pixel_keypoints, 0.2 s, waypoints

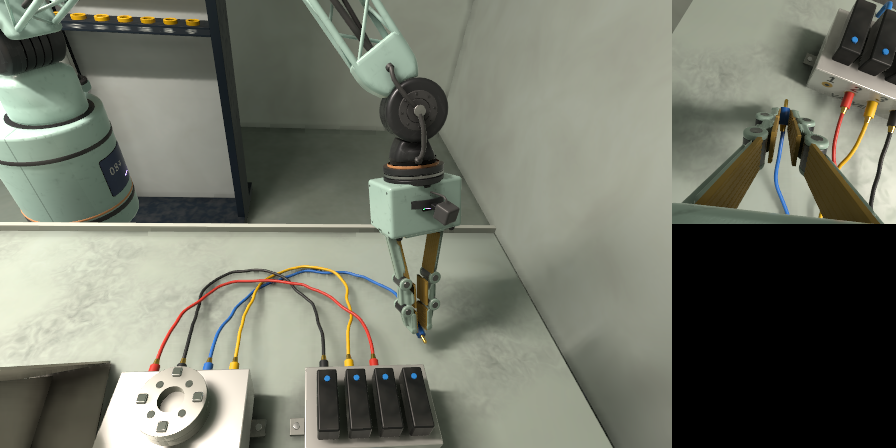R 139 157 630, 9 95 31, -95 18 -26, 14. Camera 599, 6 -75 -66

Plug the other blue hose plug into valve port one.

R566558471565657462554657473
